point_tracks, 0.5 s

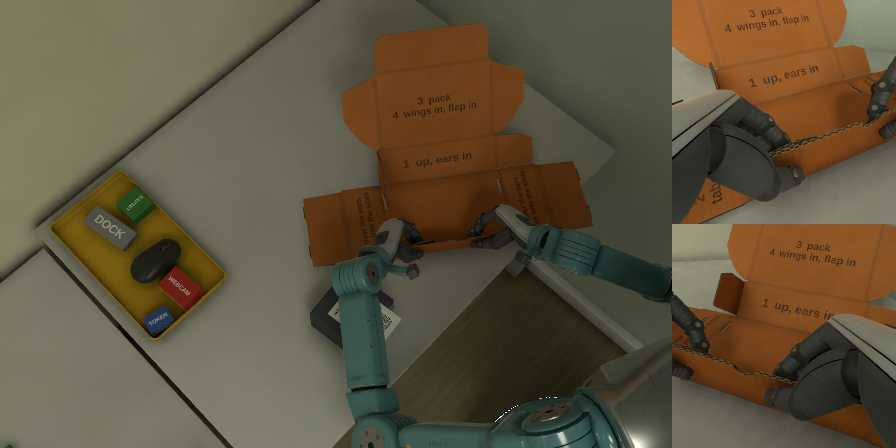R 273 30 1474, -60 40 69, -14 -91 40, 0, tips 15 40 124, 21 53 125, 4 55 125. L 161 48 1481, 62 28 73, 8 91 -41, 6, tips 16 -38 123, 21 -60 123, 4 -58 125. Base. Camera 2180, -1 -40 -92
0: (522.2, 213.5, 1.391)
1: (475.8, 243.2, 1.470)
2: (473.6, 233.9, 1.478)
3: (0.015, 0.040, 0.124)
4: (0.021, 0.053, 0.125)
5: (0.004, 0.055, 0.125)
10: (381.5, 230.8, 1.393)
11: (417.6, 253.6, 1.476)
12: (416.0, 241.4, 1.486)
13: (0.016, -0.038, 0.123)
14: (0.021, -0.060, 0.123)
15: (0.004, -0.058, 0.125)
base: (0.000, 0.000, 0.000)

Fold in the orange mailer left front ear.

0: (517.0, 217.6, 1.388)
1: (471.2, 248.1, 1.466)
2: (468.7, 238.7, 1.474)
3: (0.017, 0.053, 0.119)
4: (0.021, 0.045, 0.121)
5: (0.004, 0.050, 0.122)
10: (376.6, 238.6, 1.387)
11: (412.9, 258.8, 1.471)
12: (411.5, 249.3, 1.479)
13: (0.016, -0.047, 0.120)
14: (0.021, -0.059, 0.123)
15: (0.004, -0.050, 0.122)
